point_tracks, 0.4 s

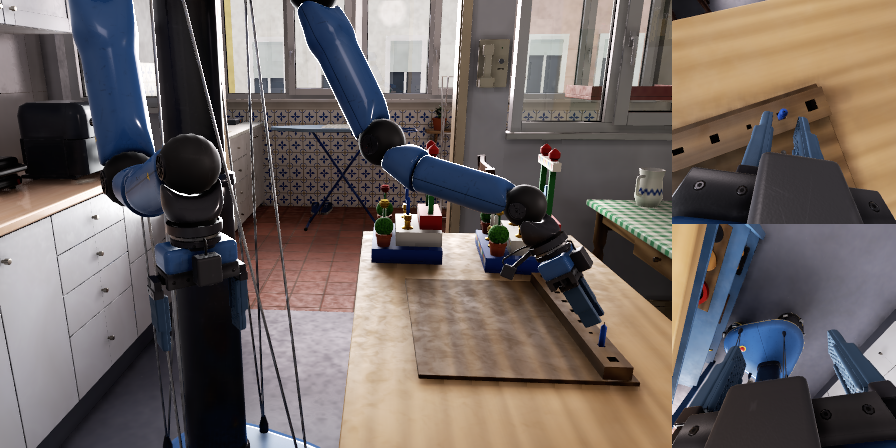R -180 141 718, 0 96 27, -83 16 -54, 94. L 449 159 934, 50 86 -8, -54 23 -81, 26. Base. Camera 495, 0 -96 -27
0: (195.1, 242.6, 0.686)
1: (240.7, 316.7, 0.749)
2: (159.2, 338.7, 0.688)
10: (554.4, 254.5, 0.944)
11: (588.7, 318.7, 0.916)
12: (592.7, 309.0, 0.953)
base: (0.000, 0.000, 0.000)

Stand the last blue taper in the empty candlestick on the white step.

0: (194.9, 242.1, 0.686)
1: (240.5, 316.1, 0.750)
2: (159.2, 338.1, 0.688)
10: (554.7, 254.9, 0.946)
11: (589.0, 319.0, 0.917)
12: (593.0, 309.3, 0.954)
